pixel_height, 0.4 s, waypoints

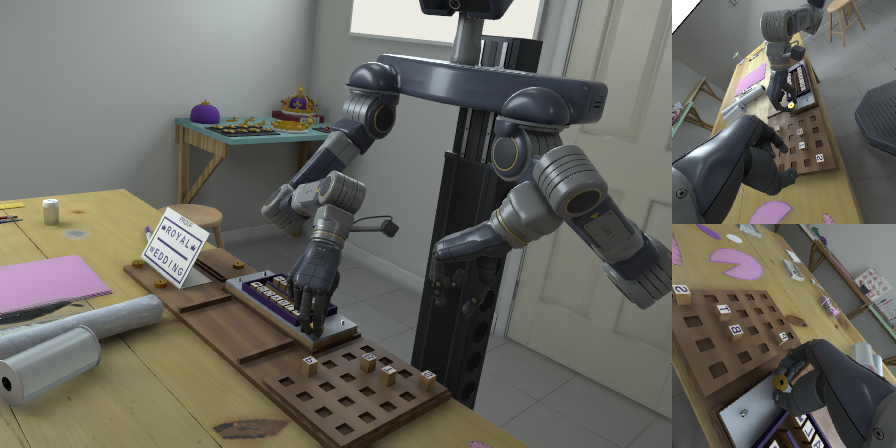R 17 477 876, 1 100 0, -33 0 -94, 19, tips 14 31 124, 24 65 125, 6 65 125, -10 42 56, -22 42 51. L 208 345 737, 0 100 0, 87 0 -50, 13, tips 15 -27 124, 15 -67 126, 7 -44 74, -10 -40 66, -21 -39 59. Base. Camera 530, 3 32 95, 99 -10 0

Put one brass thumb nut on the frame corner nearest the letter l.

R317323052500541501485t501508498i499495498m500495499r500500500l501500500 L454301184500500500499t500500500i500500500m500500500r500500500l500500500 B500500500
